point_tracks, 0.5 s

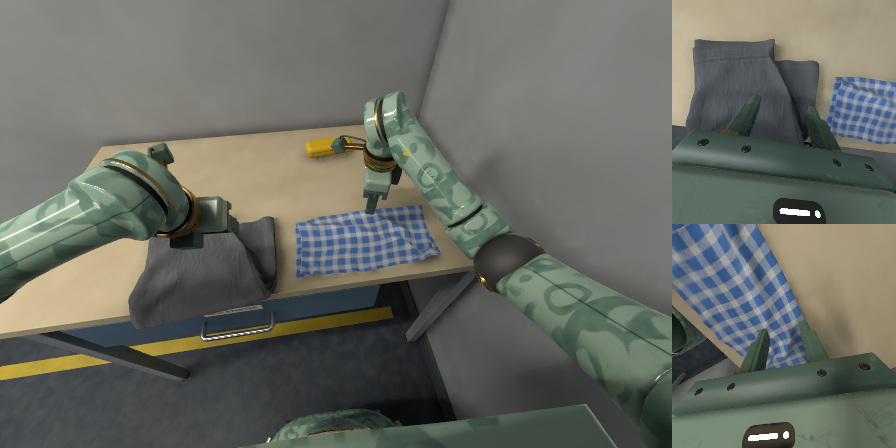R 81 -54 592, -3 55 83, 14 -82 55, 42. L -223 7 466, -7 17 98, 99 -7 8, 63. Base. Head -6 52. Camera 1318, 0 -62 -79
0: (378.8, 160.7, 0.492)
1: (369.0, 210.4, 0.575)
2: (370.7, 189.6, 0.610)
10: (177.8, 213.2, 0.348)
11: (236.2, 225.2, 0.470)
12: (189.1, 228.3, 0.463)
base: (0.000, 0.000, 0.000)
head: (-0.100, 0.902)

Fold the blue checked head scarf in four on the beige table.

0: (378.3, 156.7, 0.504)
1: (374.7, 207.2, 0.584)
2: (366.9, 187.8, 0.619)
10: (227.2, 219.7, 0.360)
11: (270.6, 232.1, 0.480)
12: (228.4, 234.0, 0.474)
